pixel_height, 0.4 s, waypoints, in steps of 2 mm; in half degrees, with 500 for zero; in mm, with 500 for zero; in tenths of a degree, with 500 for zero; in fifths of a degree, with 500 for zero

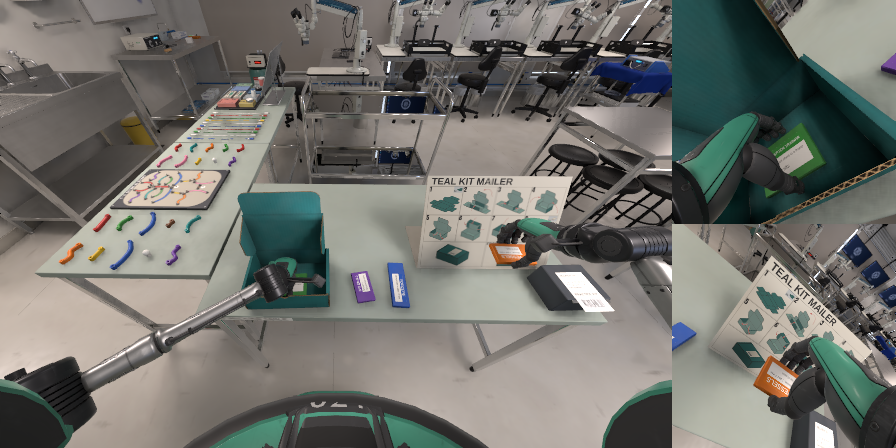R 423 443 326, 1 100 9, 1 -9 100, 50, tips 15 14 124, 21 78 126, 4 78 125, -13 78 122, -28 74 109. L -138 625 341, -6 100 0, 4 0 -100, 80, tips 15 -1 126, 21 -95 126, 4 -97 125, -12 -98 122, -28 -99 105. Base. Head 0 45. Camera 1424, 0 73 69, 100 0 0

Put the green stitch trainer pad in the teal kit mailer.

R509251491500500500485t500521496i500489499m500493498r500497500l500500500 L287272435500501500510t499510498i500497499m500498500r500500500l500500500 B500500500
